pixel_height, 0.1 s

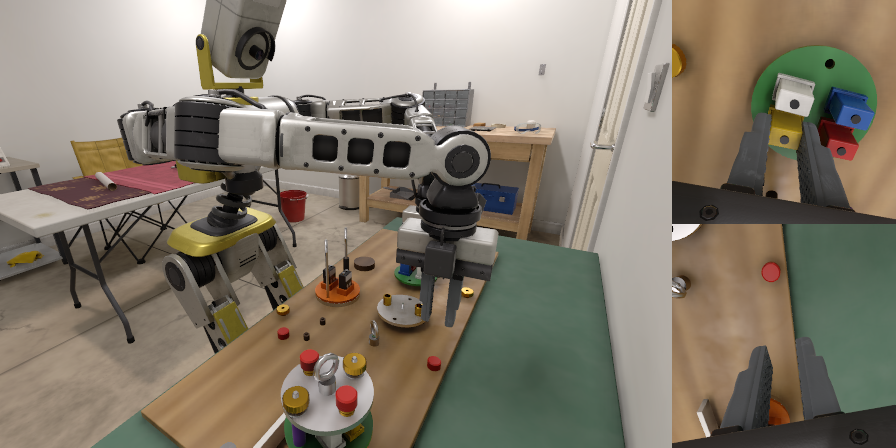R 131 281 386, 0 100 0, 89 0 -45, 20. L 197 366 691, 0 100 0, -86 0 51, 21. Base. Camera 424, -1 36 93, 100 2 0

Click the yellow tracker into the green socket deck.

R438312143 L426263054500500500479 B500500500
